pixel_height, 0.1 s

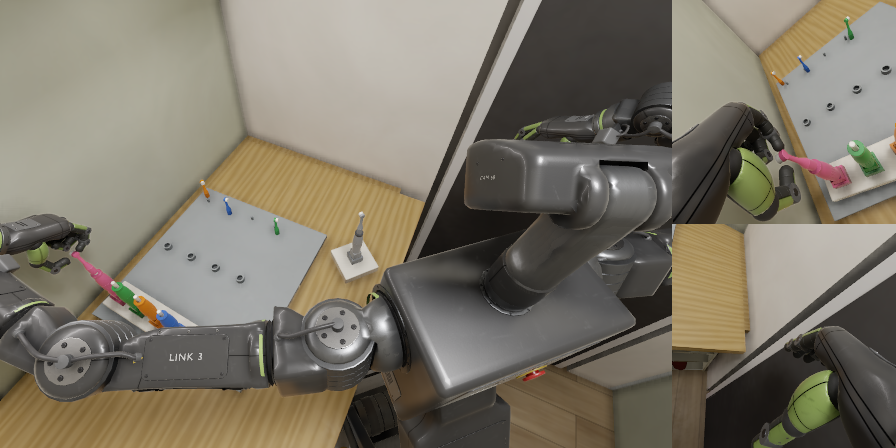R 458 497 536, 0 100 1, -57 0 82, 96, tips 15 -12 123, 21 106 124, 4 106 125, -13 107 122, -28 104 102. L -494 611 341, 0 100 -1, -39 0 -92, 8, tips 17 -31 106, 18 -64 108, 6 -43 75, -10 -40 67, -22 -39 60. Base. Camera 848, 4 81 58, 100 -5 0

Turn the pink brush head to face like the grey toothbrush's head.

R535162350 L074256236500500500499t500498500i500503500m500500500r500500500l501500499
